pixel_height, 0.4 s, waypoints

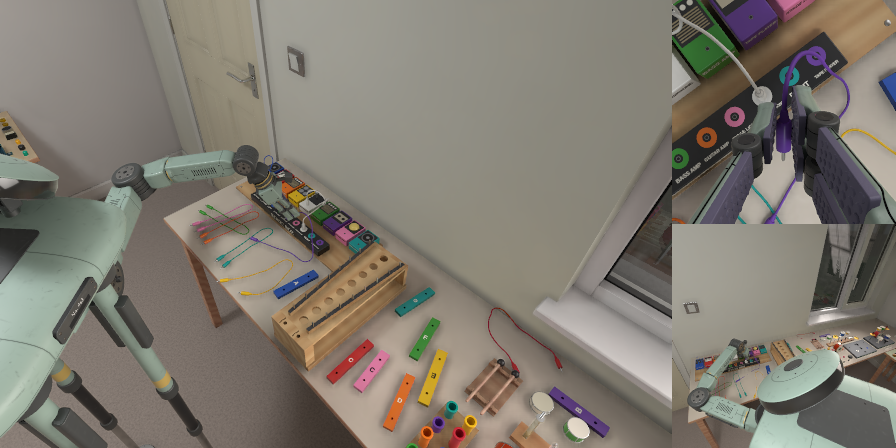R -155 959 1043, 47 88 4, 8 0 -100, 11. Base. Camera 1108, -1 70 72, 100 1 0

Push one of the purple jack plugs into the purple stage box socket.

R316215139510443471496 B500500500
